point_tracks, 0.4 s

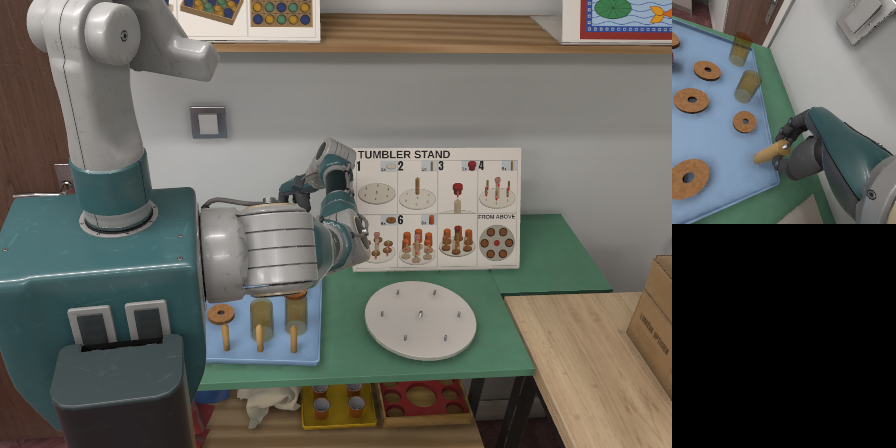R -97 -11 1500, -2 83 55, -78 -36 51, 19, tips 15 29 124, 24 64 126, 6 62 125, -9 40 63, -21 39 57. Base. Camera 1867, 4 -83 -56
0: (293.8, 174.7, 1.434)
1: (300.5, 221.5, 1.490)
2: (288.3, 215.7, 1.510)
3: (0.015, 0.029, 0.124)
4: (0.024, 0.064, 0.126)
5: (0.006, 0.062, 0.125)
6: (-0.009, 0.040, 0.063)
7: (-0.021, 0.039, 0.057)
base: (0.000, 0.000, 0.000)

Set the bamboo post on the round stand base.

0: (293.6, 167.2, 1.423)
1: (298.1, 213.5, 1.483)
2: (290.5, 210.0, 1.495)
3: (0.017, 0.044, 0.120)
4: (0.023, 0.054, 0.124)
5: (0.006, 0.056, 0.123)
6: (-0.009, 0.040, 0.059)
7: (-0.021, 0.039, 0.054)
